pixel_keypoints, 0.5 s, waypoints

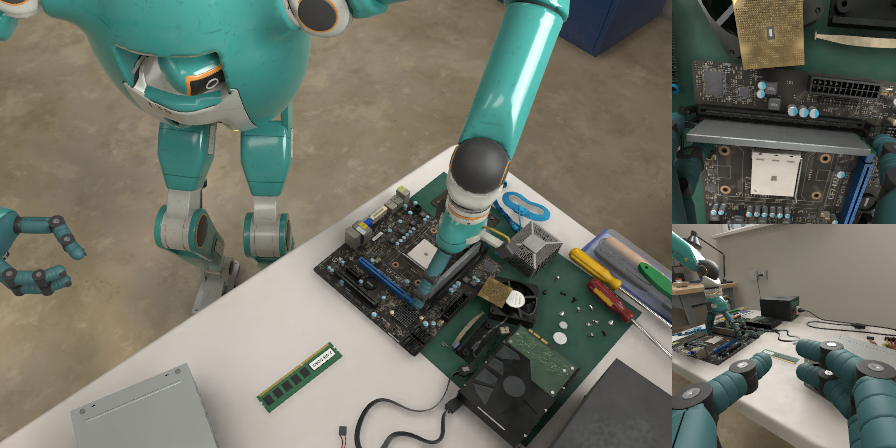R -345 50 784, 95 30 -12, -31 75 -59, 20, tips 0 -19 145, 12 18 146, -12 18 147. L 178 71 969, -2 62 78, -66 58 -47, 126, tips 0 82 142, 12 -85 141, -12 -69 148. Camera 835, 0 -61 -79

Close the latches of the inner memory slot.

R150514500240537502220577498t500500500i500501500m500500500 L624496502584611502637525502t500514489i500488490m500472483
